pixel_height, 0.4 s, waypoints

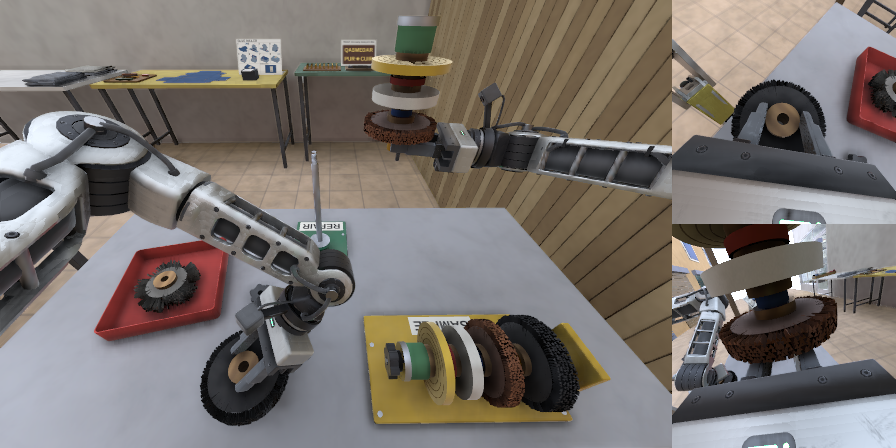R 114 175 425, -98 -1 18, 18 0 98, 30. L -146 409 125, -67 67 -32, -42 0 91, 46. Base. Head 0 42. Camera 510, 0 67 75, 100 0 0

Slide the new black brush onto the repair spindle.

R397140336500500500470 L250282213500552500494 B500500500
